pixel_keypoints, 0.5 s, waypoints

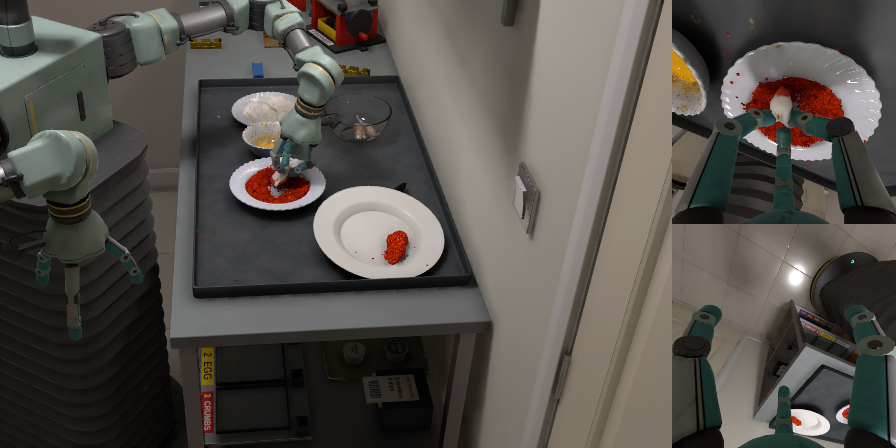R -377 105 1332, -3 81 59, -6 -59 81, 142, tips 0 -82 147, 71 41 147, -71 41 147. L -108 -124 1948, -32 75 58, 86 49 -16, 15, tips 0 16 146, 15 -10 147, -10 -6 145. Base. Camera 1108, 3 -81 -59

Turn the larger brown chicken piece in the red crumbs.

R239508500240658500259553500t500499500 L436380485455407508446408507t500497499i497504498m500500500 B500500500
